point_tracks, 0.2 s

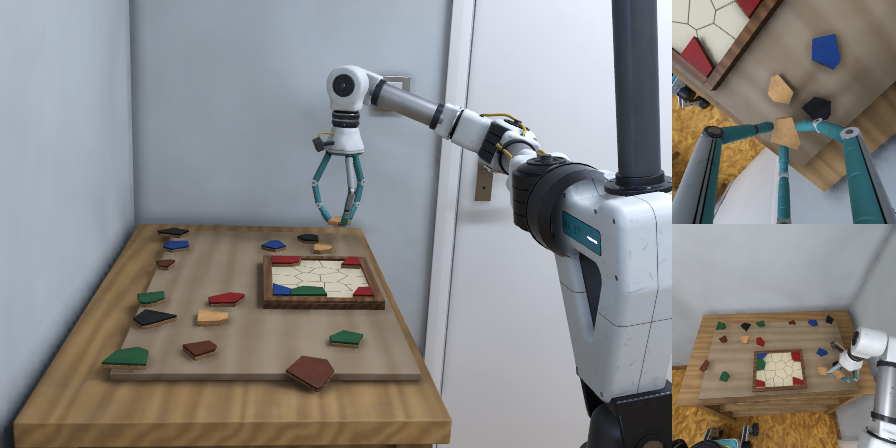R 10 -13 1646, -5 97 25, -30 -26 92, 36, tips 0 -24 199, 22 13 199, -21 12 199. Base. Camera 476, 4 -97 -25
0: (342.4, 163.4, 1.615)
1: (343.5, 220.4, 1.620)
2: (335.8, 214.0, 1.672)
3: (0.000, -0.024, 0.199)
4: (0.022, 0.013, 0.199)
5: (-0.021, 0.012, 0.199)
base: (0.000, 0.000, 0.000)

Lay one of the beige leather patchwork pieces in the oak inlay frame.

0: (332.4, 169.2, 1.545)
1: (335.6, 227.7, 1.558)
2: (324.5, 223.2, 1.591)
3: (0.000, -0.021, 0.198)
4: (0.017, 0.010, 0.198)
5: (-0.017, 0.010, 0.198)
